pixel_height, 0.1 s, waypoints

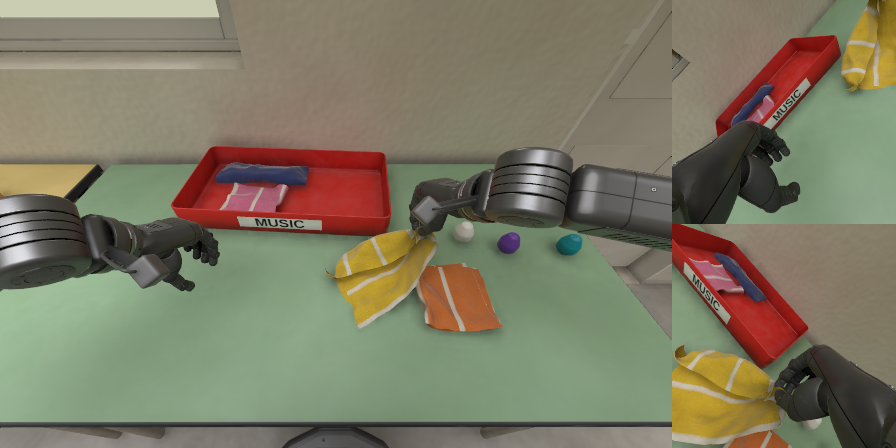R 158 376 334, -2 100 7, -26 -7 96, 0, tips 15 44 122, 21 57 125, 4 56 124, -12 53 122, -28 55 109. L -232 396 256, 1 100 0, -34 0 -94, 38, tips 15 -21 124, 21 -73 126, 4 -73 125, -12 -73 122, -27 -76 109. Base. Head 0 40. Camera 514, 0 74 68, 100 0 0

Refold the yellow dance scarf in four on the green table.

R420228137500499501501t501508497i500494498m500498499r500500500l500500500 L222270117500500500495t500498500i500502500m500501500r500500500l500500500 B500500500 E504500
